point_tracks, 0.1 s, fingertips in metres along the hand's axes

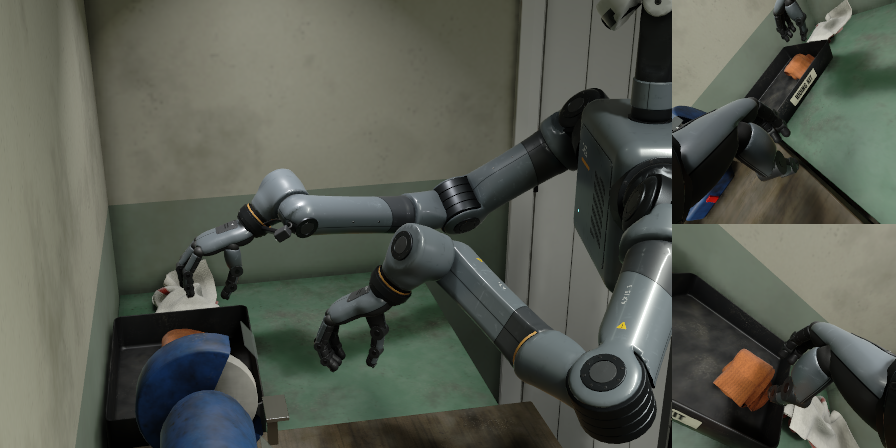R -229 117 1700, -20 92 33, -96 -13 -23, 46, tips 17 15 123, 26 78 125, 6 78 124, -15 79 121. L 29 205 1473, 3 93 37, 97 7 -25, 35, tips 17 -21 124, 26 -72 125, 6 -73 125, -15 -72 121. Base. Camera 1732, -2 -93 -38
0: (218.0, 227.0, 1.660)
1: (225.5, 290.6, 1.707)
2: (188.7, 286.4, 1.692)
3 thumb: (0.017, 0.015, 0.123)
4 index: (0.026, 0.078, 0.125)
5 middle: (0.006, 0.078, 0.124)
6 ring: (-0.015, 0.079, 0.121)
10: (352.0, 285.3, 1.428)
11: (371.2, 356.9, 1.466)
12: (336.6, 353.1, 1.480)
13 thumb: (0.017, -0.021, 0.124)
14 index: (0.026, -0.072, 0.125)
15 middle: (0.006, -0.073, 0.125)
16 ring: (-0.015, -0.072, 0.121)
base: (0.000, 0.000, 0.000)

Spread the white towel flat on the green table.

0: (240.0, 217.7, 1.703)
1: (236.5, 280.7, 1.748)
2: (202.0, 271.4, 1.730)
3 thumb: (0.017, 0.015, 0.124)
4 index: (0.027, 0.078, 0.125)
6 ring: (-0.016, 0.079, 0.121)
10: (352.1, 285.1, 1.428)
11: (371.1, 356.7, 1.466)
12: (336.7, 352.9, 1.480)
15 middle: (0.006, -0.073, 0.124)
16 ring: (-0.015, -0.073, 0.121)
